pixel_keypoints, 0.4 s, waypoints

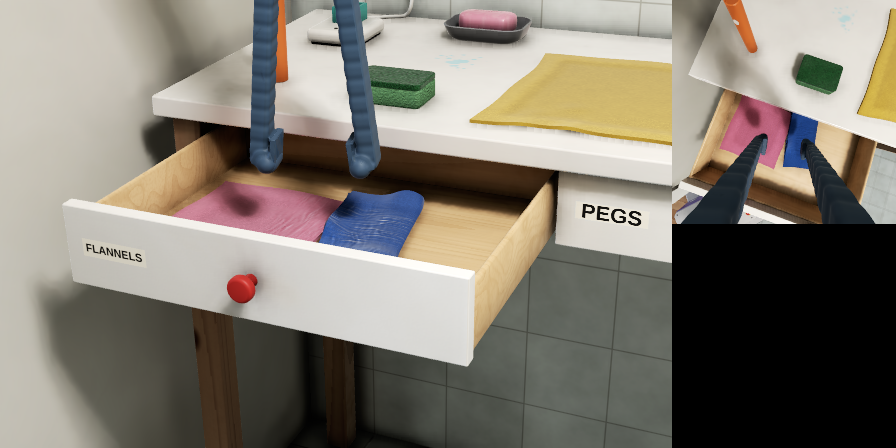R -25 -83 1310, 4 89 45, 97 6 -22, 86. Camera 1314, -3 -91 -42

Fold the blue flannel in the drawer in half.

R481194442417346449556357440
